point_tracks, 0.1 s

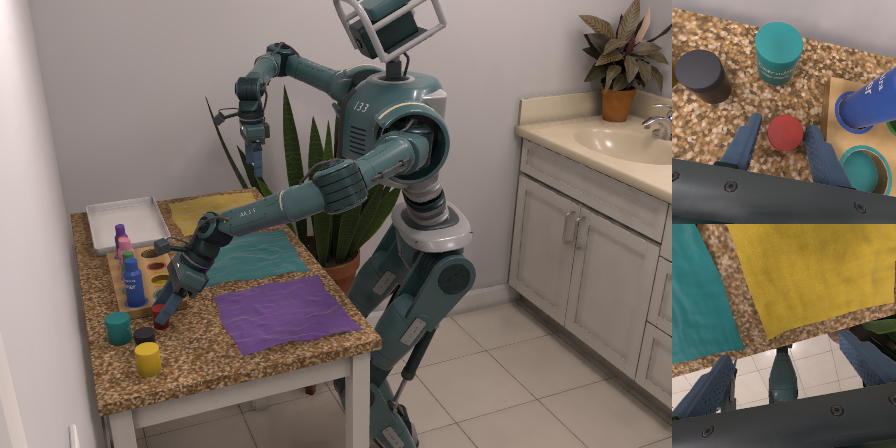R -221 -158 1909, 1 91 40, -29 -38 88, 110. L -362 181 1456, -57 81 12, -34 -37 86, 47. Base. Camera 785, -1 -91 -40
0: (250.5, 121.3, 1.861)
1: (257.8, 172.3, 1.852)
2: (248.6, 157.3, 1.966)
10: (191.1, 263.7, 1.442)
11: (157.4, 303.2, 1.485)
12: (161.5, 318.5, 1.427)
base: (0.000, 0.000, 0.000)

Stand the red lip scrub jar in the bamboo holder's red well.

10: (191.1, 263.7, 1.442)
11: (157.5, 303.5, 1.484)
12: (161.4, 318.2, 1.429)
